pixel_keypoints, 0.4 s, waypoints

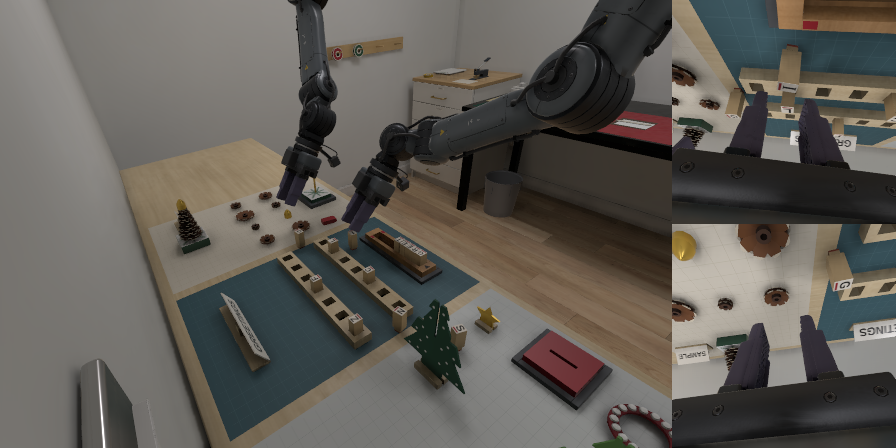R -124 -66 883, -39 91 15, 61 38 -70, 33. L 38 -5 820, -49 84 25, 38 46 -80, 33. Base. Camera 505, -7 -85 -52

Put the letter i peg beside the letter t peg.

R468394500 L536448514515521515507505514
